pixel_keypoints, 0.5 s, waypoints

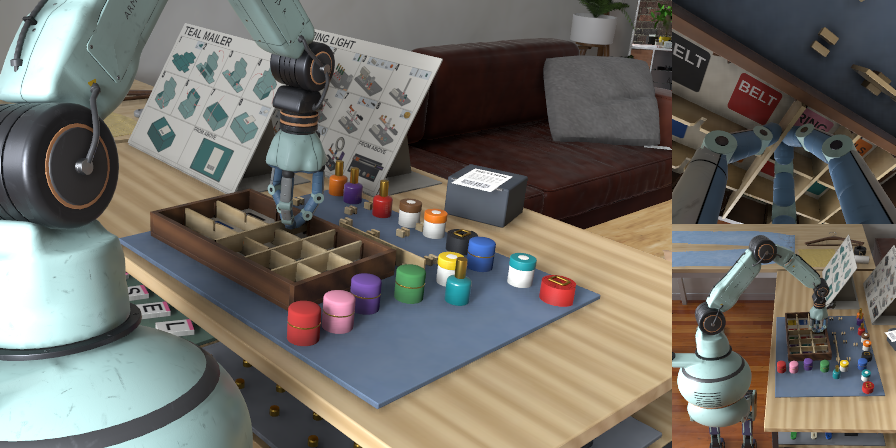R -71 -7 1305, -8 93 35, 71 30 -64, 0, tips 0 -11 146, 4 3 145, -6 3 145. Base. Camera 518, 6 -93 -36

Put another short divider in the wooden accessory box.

R460392502452496502460502502t500502499i497498498m503498498 B500500500
